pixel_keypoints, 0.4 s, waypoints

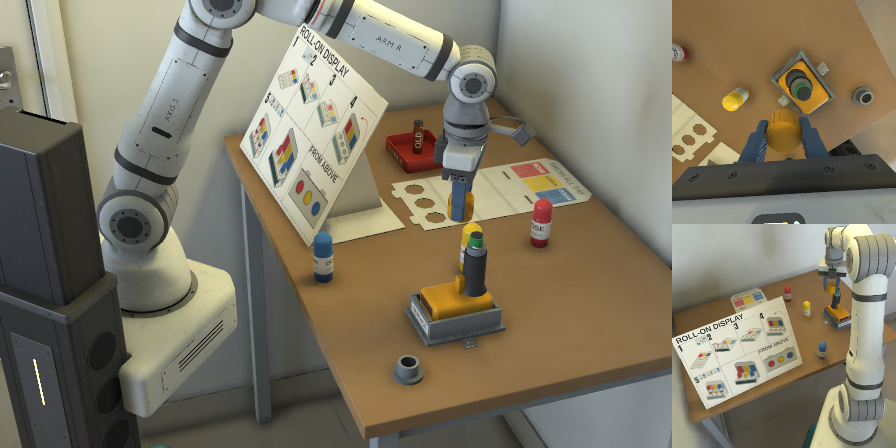R 196 -29 1583, 0 84 54, -31 51 -80, 38. Base. Camera 1024, -1 -84 -54

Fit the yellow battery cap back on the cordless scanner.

R647383477642481469639490488 B500500500
